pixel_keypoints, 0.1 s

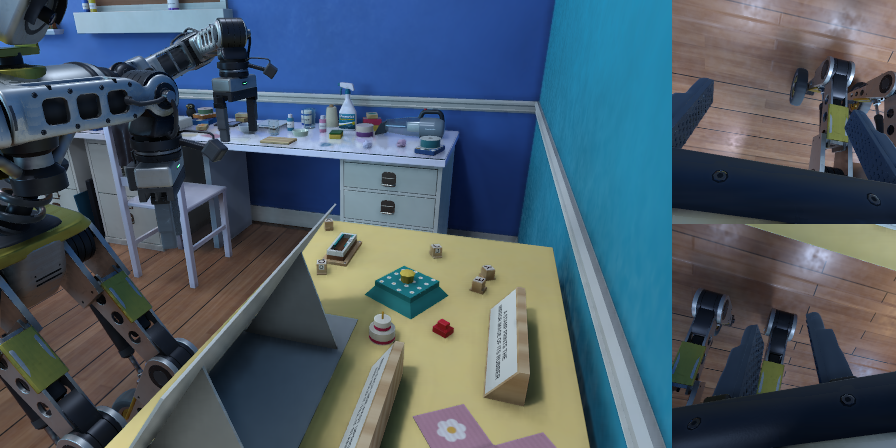R -252 15 709, 1 92 40, 16 39 -91, 37. L -223 -215 1067, 1 92 39, -35 37 -86, 110. Base. Camera 459, -1 -92 -39

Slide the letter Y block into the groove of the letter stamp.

R324400500339502500333525500 L398279500388369500418352500 B532501560
